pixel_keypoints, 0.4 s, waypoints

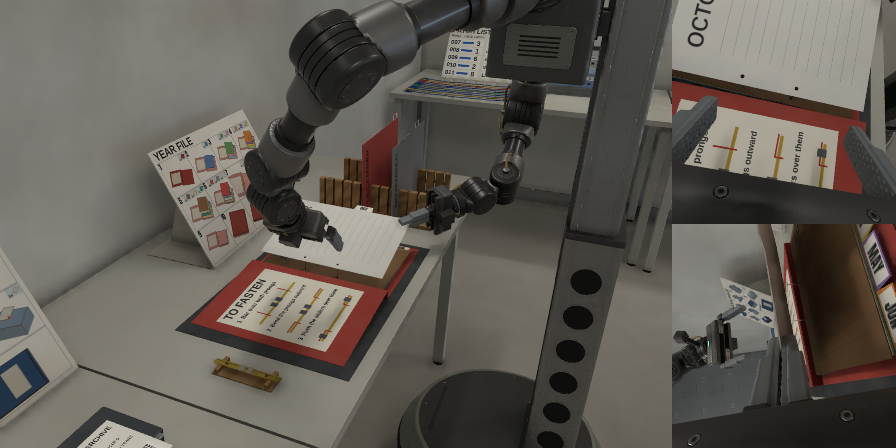R 163 -3 1403, -90 32 -29, 8 78 62, 0. L -50 31 1198, 27 36 89, 92 18 -35, 110. Base. Camera 690, 1 -90 -43

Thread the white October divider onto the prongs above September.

R608485507566504507566513507 L455489500 B500500500
